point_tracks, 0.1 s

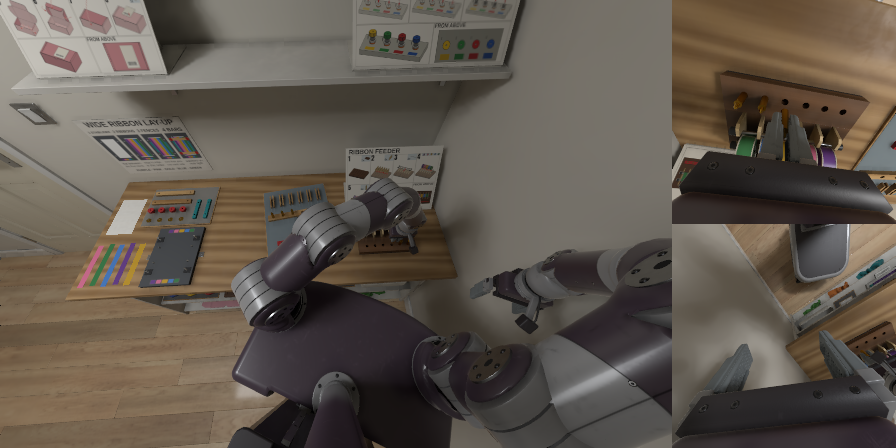R 417 200 588, 0 51 86, -93 -31 19, 94. L 245 58 926, -2 36 93, -100 5 -4, 10. Base. Head 21 59. Camera 915, 0 -51 -86
0: (527.8, 286.7, 0.485)
1: (517.7, 307.3, 0.577)
2: (471.4, 291.2, 0.598)
10: (403.1, 227.1, 0.814)
11: (390.6, 237.2, 0.925)
12: (397.8, 236.8, 0.926)
base: (0.000, 0.000, 0.000)
head: (0.367, 1.031)

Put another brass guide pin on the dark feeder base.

0: (527.2, 286.3, 0.485)
1: (517.3, 307.0, 0.577)
2: (471.0, 290.9, 0.599)
10: (401.8, 229.7, 0.828)
11: (390.9, 239.1, 0.940)
12: (395.7, 238.8, 0.940)
